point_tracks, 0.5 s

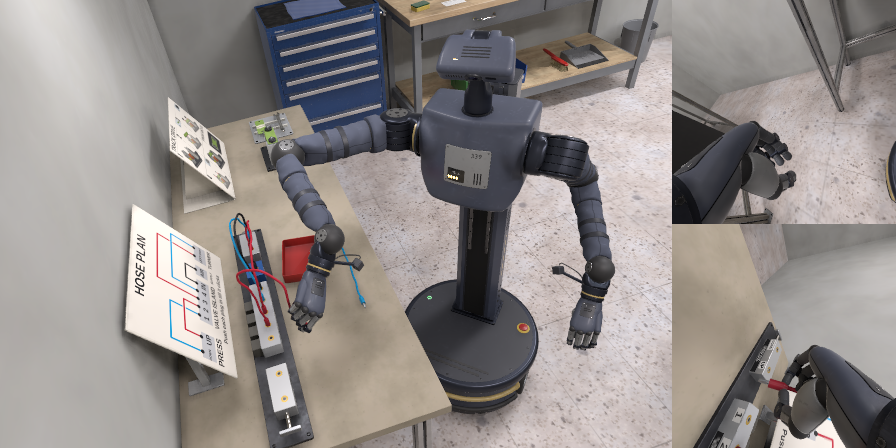R -95 243 1205, -56 69 46, 17 64 -75, 0, tips 17 36 106, 19 55 108, 7 45 63, -10 43 56, -22 42 51. L 688 331 1432, 13 74 66, 49 -63 61, 15, tips 15 -32 124, 21 -62 125, 4 -62 126, -12 -63 122, -28 -65 109. Base. Camera 1936, -13 -74 -66
0: (323.1, 291.8, 1.150)
1: (295.7, 319.4, 1.212)
2: (296.6, 325.9, 1.197)
3: (0.017, 0.036, 0.106)
4: (0.019, 0.055, 0.108)
5: (0.007, 0.045, 0.063)
6: (-0.010, 0.043, 0.056)
7: (-0.022, 0.042, 0.051)
10: (580.6, 311.3, 1.353)
11: (573.8, 332.6, 1.442)
12: (571.4, 341.9, 1.421)
13: (0.015, -0.032, 0.124)
14: (0.021, -0.062, 0.125)
15: (0.004, -0.062, 0.126)
16: (-0.012, -0.063, 0.122)
17: (-0.028, -0.065, 0.109)
base: (0.000, 0.000, 0.000)

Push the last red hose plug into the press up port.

0: (310.8, 333.1, 1.116)
1: (272.4, 353.2, 1.166)
2: (272.6, 360.4, 1.151)
3: (0.021, 0.059, 0.090)
4: (0.024, 0.033, 0.092)
7: (-0.021, 0.041, 0.051)
10: (580.7, 311.4, 1.353)
11: (573.8, 332.6, 1.443)
12: (571.4, 341.9, 1.421)
13: (0.015, -0.031, 0.125)
16: (-0.013, -0.063, 0.122)
